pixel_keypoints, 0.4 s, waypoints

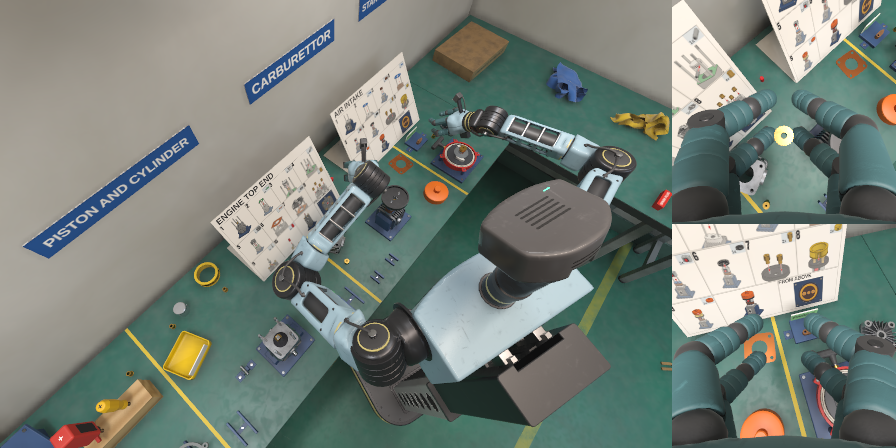R 353 -350 1167, -43 -25 87, 82 -51 26, 32, tips 19 -24 131, 19 24 131, -19 24 131, -19 -24 131. L 69 -162 1004, -6 -27 96, 100 -7 4, 11, tips 18 14 131, 19 -14 131, -19 -14 131, -19 14 131. Base. Camera 1144, 0 -44 -90

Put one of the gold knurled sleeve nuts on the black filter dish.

R627347500594353499608341501t500500500i500501500m500500500r500500500 L553452549556442542543440545t500500500i500500500m500509497r500491497 B500500500
